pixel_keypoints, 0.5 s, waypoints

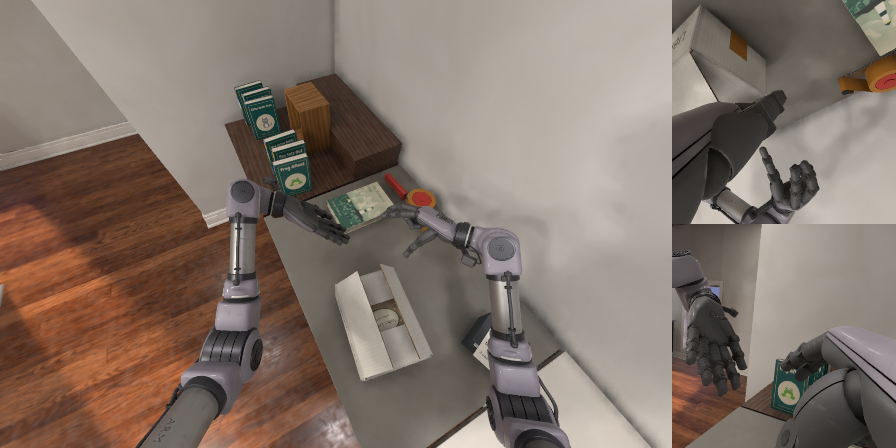R 159 26 650, -71 36 61, -46 -89 -2, 96, tips 16 -12 123, 26 105 124, 5 106 125, -11 40 66, -27 37 60. L 9 -55 627, 93 -35 -10, -34 -76 -55, 29, tips 56 -104 74, 30 -141 100, 5 -154 102, -20 -144 98, -44 -123 85. Base. Head 0 58. Camera 837, 0 -53 -85

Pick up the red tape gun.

R604487500570542500550483500t500500500i500500500m500500500r500500500l500500500 L459490500499451496507477503i500498497m500500500r500500500l500499499 B630430613 E501500
